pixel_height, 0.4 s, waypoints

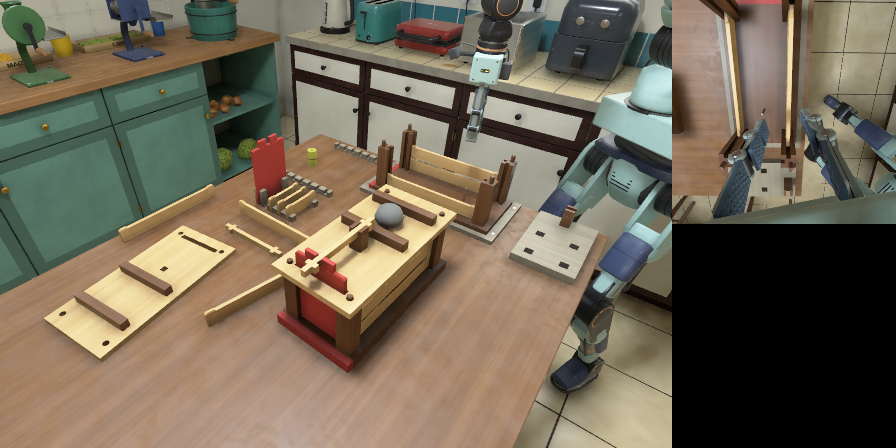R 342 426 965, 0 100 0, 39 0 92, 48. Base. Camera 625, 0 60 80, 100 0 0

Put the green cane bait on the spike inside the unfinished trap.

R473128198 B509470514
